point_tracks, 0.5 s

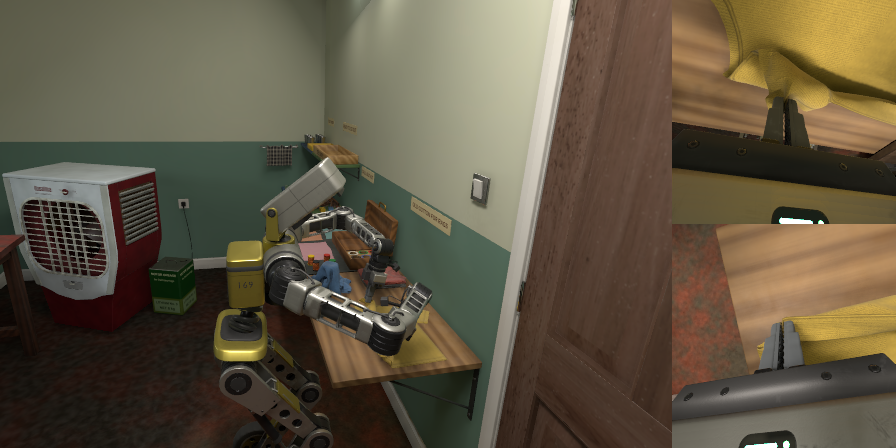R 154 394 1304, -52 84 17, -20 -32 93, 3. L 119 277 1517, -24 94 26, 21 31 -93, 4. Base. Camera 1570, 3 -95 -31
0: (403.7, 316.1, 1.284)
1: (384.4, 348.2, 1.294)
2: (382.1, 343.9, 1.315)
10: (375.6, 268.3, 1.487)
11: (367.9, 299.1, 1.506)
12: (366.1, 296.0, 1.529)
base: (0.000, 0.000, 0.000)

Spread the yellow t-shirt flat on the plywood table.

0: (411.5, 321.0, 1.297)
1: (388.3, 350.6, 1.302)
2: (386.2, 346.6, 1.321)
10: (386.0, 276.0, 1.509)
11: (376.0, 306.0, 1.524)
12: (373.9, 302.6, 1.549)
